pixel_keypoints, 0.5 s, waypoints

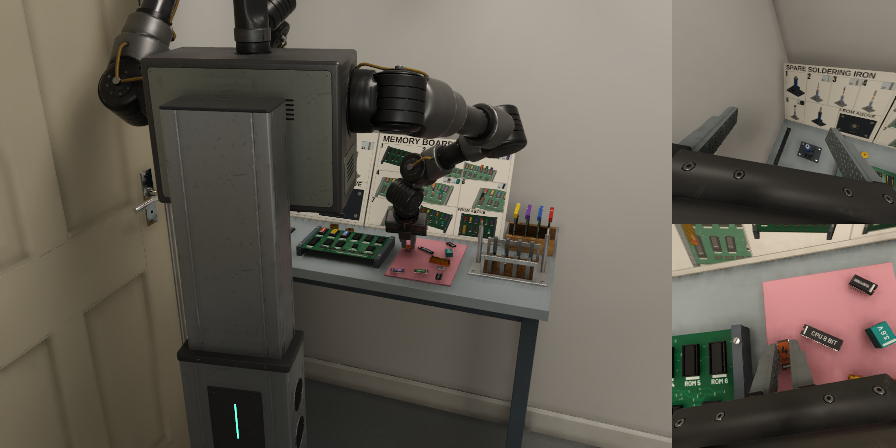R 205 55 1712, 14 61 78, 97 9 -24, 14. L -189 -407 1618, -16 25 96, 91 42 4, 110. Base. Camera 749, -1 -92 -39

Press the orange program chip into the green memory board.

R541459511538499509544501511 L431236500451287500407256500 B500500500
